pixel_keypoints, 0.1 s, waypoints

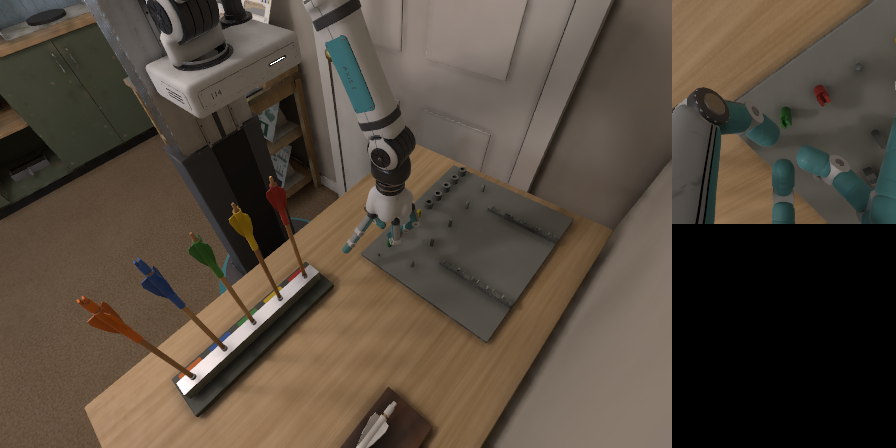R 127 18 823, 10 64 76, 71 49 -50, 21, tips 0 -19 133, 113 -36 129, 10 15 133, -12 15 132, -111 -36 131. Base. Camera 718, -11 -64 -76

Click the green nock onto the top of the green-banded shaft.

R552462515545507513558520514t500500500i500500501m500500500r500500500l497499497 B500499500
